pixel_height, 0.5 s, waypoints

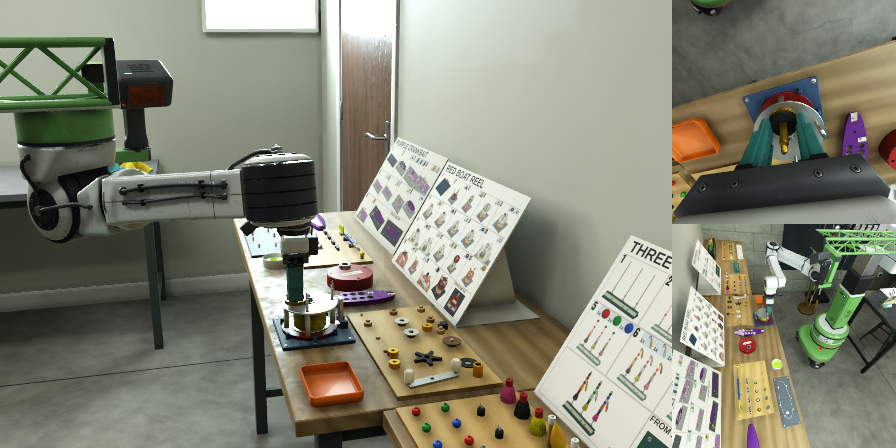R -85 472 1180, 0 100 0, -13 0 99, 34. Base. Camera 564, 0 27 96, 100 1 0

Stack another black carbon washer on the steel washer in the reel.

R294290092500500500515 B500500500
